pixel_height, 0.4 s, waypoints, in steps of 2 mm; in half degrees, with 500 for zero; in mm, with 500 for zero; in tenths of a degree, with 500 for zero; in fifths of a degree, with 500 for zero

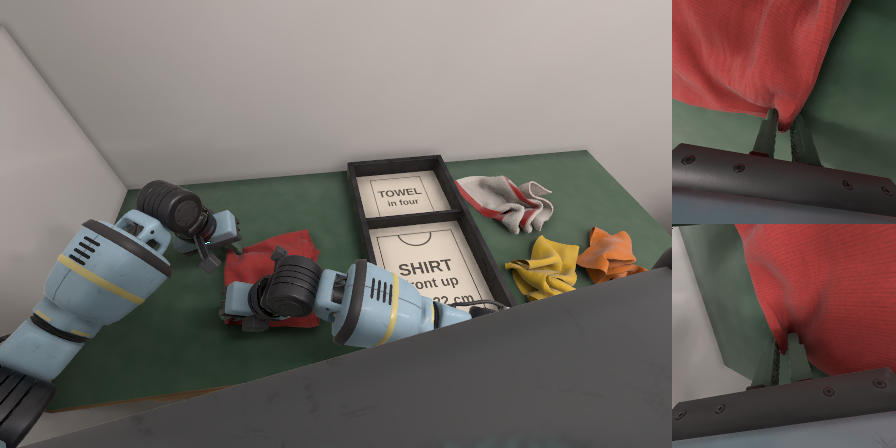R -199 571 226, -67 74 9, 74 65 15, 12. L -229 569 368, 16 96 22, -95 21 -21, 17. Base. Head -15 52. Camera 1398, 0 79 61, 100 0 0

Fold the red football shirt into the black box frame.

R232313413500500499515 L230250415500500500511 B500500500
